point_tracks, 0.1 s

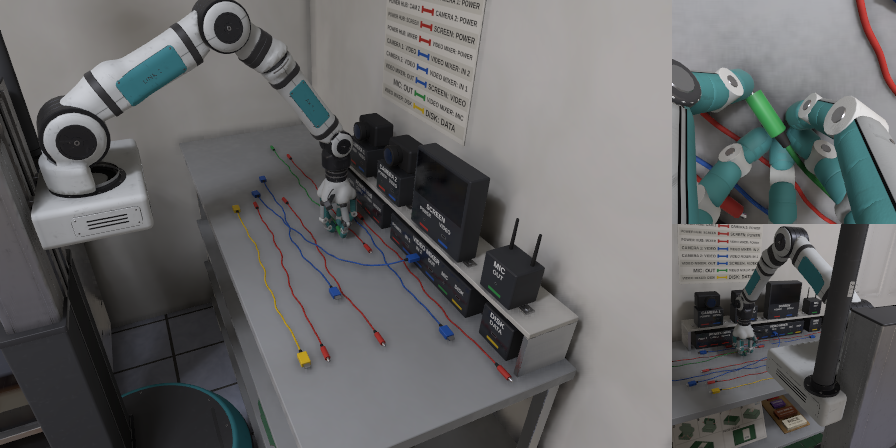R 2 4 1378, 1 85 52, -39 -48 79, 26, tips 0 -44 147, 16 -5 147, 6 7 148, -7 7 148, -16 -5 147. Base. Camera 755, 0 -85 -53
0: (335.5, 186.6, 1.316)
1: (339.0, 228.3, 1.360)
2: (332.6, 220.5, 1.397)
3: (0.000, -0.044, 0.147)
4: (0.016, -0.005, 0.147)
5: (0.006, 0.007, 0.148)
6: (-0.007, 0.007, 0.148)
7: (-0.016, -0.005, 0.147)
base: (0.000, 0.000, 0.000)

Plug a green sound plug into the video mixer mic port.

0: (335.4, 186.6, 1.317)
1: (338.8, 228.1, 1.362)
2: (332.8, 220.9, 1.396)
4: (0.015, -0.005, 0.147)
5: (0.004, 0.006, 0.147)
6: (-0.004, 0.006, 0.147)
7: (-0.015, -0.005, 0.147)
